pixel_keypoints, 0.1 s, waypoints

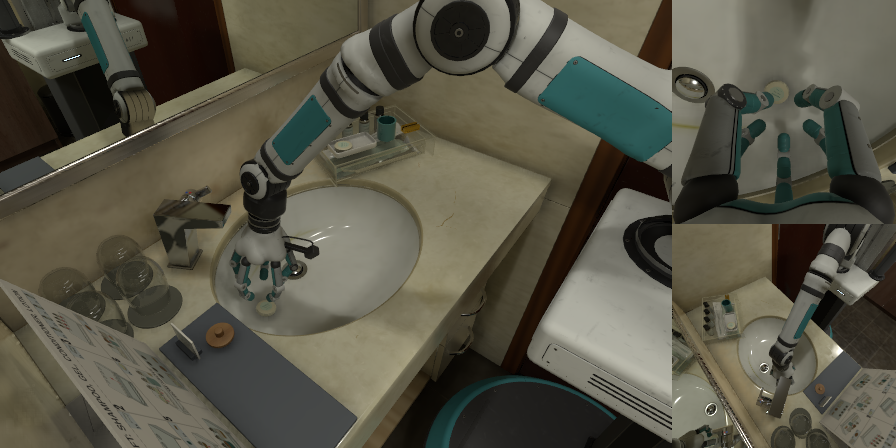R -152 125 872, -12 83 55, -93 9 -35, 51, tips 0 -33 146, 32 -11 147, 20 27 147, -20 27 147, -31 -10 147. Base. Camera 1416, -4 -74 -68

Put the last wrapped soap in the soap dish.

R431543540447605537411613537t500500500i500500500m500499500r500500500l500500500 B500500500
